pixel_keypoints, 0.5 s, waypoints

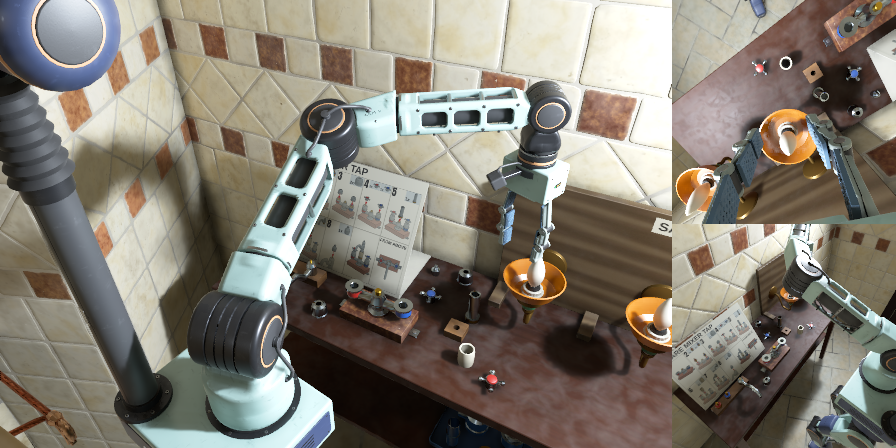R 355 35 1037, 6 80 60, -61 -44 65, 60. Camera 991, -6 -79 -61

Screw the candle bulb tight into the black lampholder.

R667458469677553470642522471
